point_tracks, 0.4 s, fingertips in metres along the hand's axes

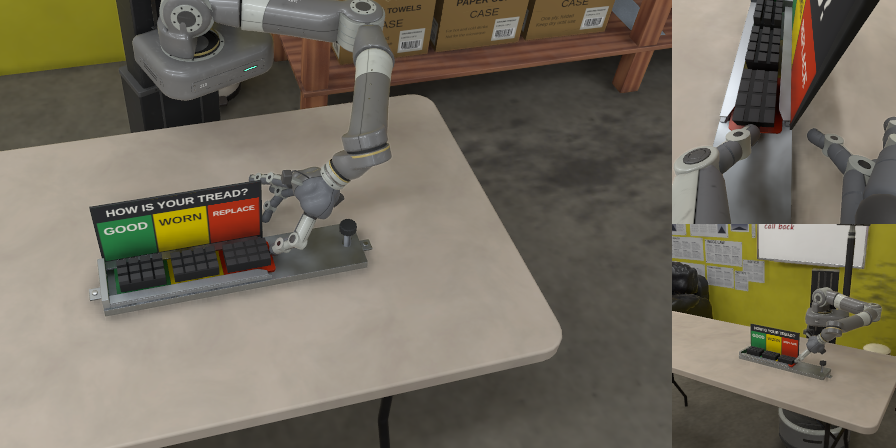R -131 13 1684, -69 59 42, -27 -75 60, 64, tips 0 -45 176, 30 124 157, 0 42 178, -30 125 157. Base. Camera 1301, 5 -68 -73
0: (311.1, 194.5, 1.634)
1: (276.8, 244.5, 1.659)
2: (267.9, 214.2, 1.710)
3 thumb: (0.000, -0.045, 0.176)
4 index: (0.030, 0.124, 0.157)
5 middle: (0.000, 0.042, 0.178)
6 ring: (-0.030, 0.125, 0.157)
base: (0.000, 0.000, 0.000)

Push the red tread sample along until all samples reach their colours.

0: (302.1, 196.0, 1.630)
1: (267.8, 246.0, 1.655)
2: (259.2, 215.6, 1.706)
5 middle: (0.000, 0.043, 0.178)
